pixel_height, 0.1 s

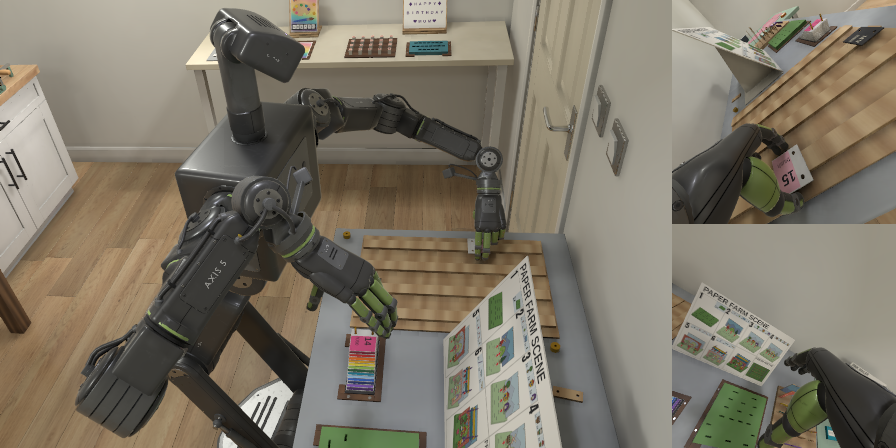R -27 649 602, 0 100 0, 96 0 -30, 96, tips 15 -12 123, 21 106 124, 4 106 125, -13 107 122, -28 104 102. L 300 1048 1180, 0 100 -1, 12 1 99, 65, tips 15 -7 124, 24 -87 126, 6 -87 125, -10 -40 66, -21 -39 60. Base. Camera 1069, -5 63 78, 100 7 0

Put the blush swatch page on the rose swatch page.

R349310420 L479244020500500500495t500495500i500503500m500505500r500500500l500500500 B500500500
